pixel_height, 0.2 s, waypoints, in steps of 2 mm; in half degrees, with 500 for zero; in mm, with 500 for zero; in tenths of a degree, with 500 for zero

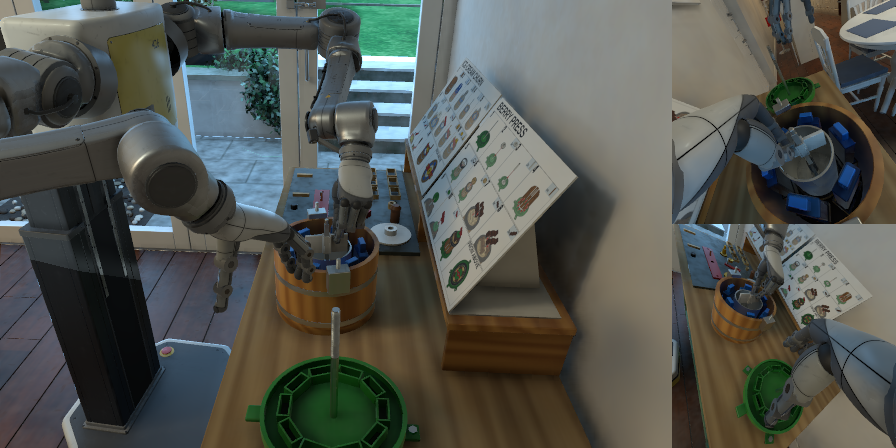R -100 406 542, 0 100 0, 78 0 63, 104, tips 9 -10 133, 25 112 135, 6 113 135, -11 113 131. L 13 497 825, -20 98 -8, -18 5 98, 0, tips 17 -41 134, 18 -58 135, 7 -48 68, -11 -47 60. Base. Camera 1463, 1 50 87, 100 -2 0

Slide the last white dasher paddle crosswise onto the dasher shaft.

R257282528t500500500i500500500m500500500r500500500 L336245470500500500500t501485494i503516493m500501500r500501500 B500500500
